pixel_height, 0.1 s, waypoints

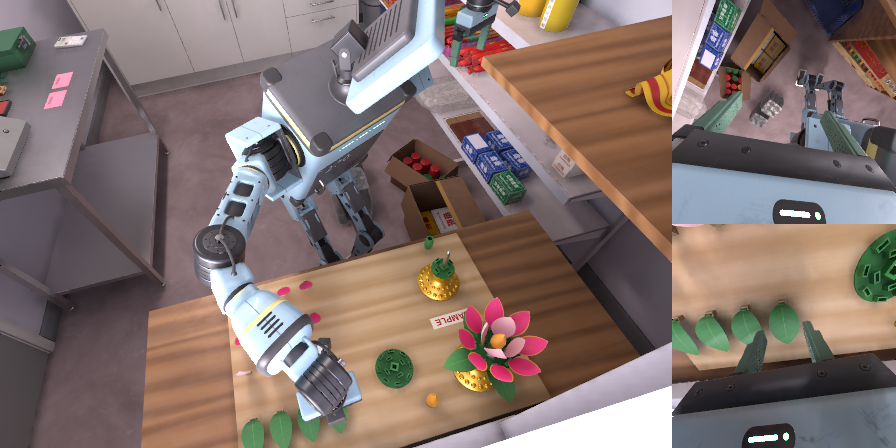R -63 817 132, 0 100 0, 94 0 33, 51. L 331 549 974, 0 100 0, -76 0 -65, 110. Base. Camera 890, -6 81 59, 100 7 0

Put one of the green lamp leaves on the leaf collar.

R333406061 L467052341 B500501500
